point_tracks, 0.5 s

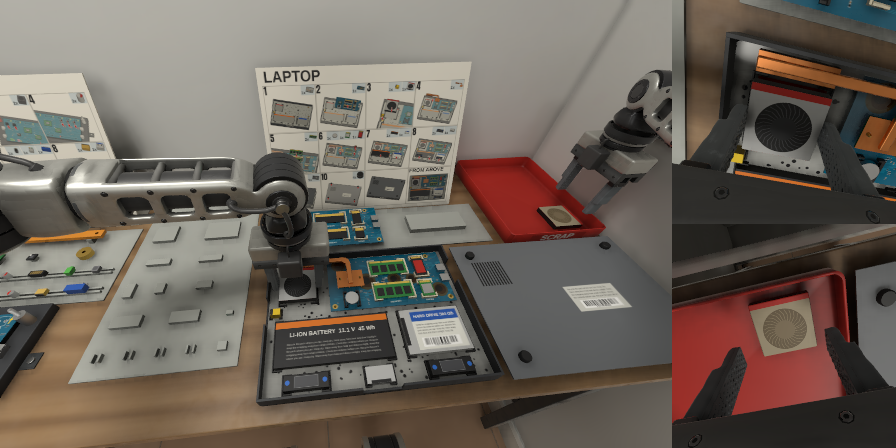R 515 -61 570, 0 70 71, 10 71 -70, 70. L -68 99 468, -1 70 72, 100 -6 7, 63. Base. Head -6 46. Camera 441, 0 -70 -72
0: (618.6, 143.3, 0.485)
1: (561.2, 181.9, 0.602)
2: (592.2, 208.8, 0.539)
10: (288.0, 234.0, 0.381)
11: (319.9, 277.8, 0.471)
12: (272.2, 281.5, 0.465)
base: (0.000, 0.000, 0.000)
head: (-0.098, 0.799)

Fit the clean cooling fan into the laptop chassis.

0: (618.6, 143.4, 0.485)
1: (561.2, 181.9, 0.602)
2: (592.1, 208.9, 0.539)
10: (288.9, 236.9, 0.387)
11: (318.8, 279.7, 0.476)
12: (274.5, 283.2, 0.470)
head: (-0.097, 0.798)
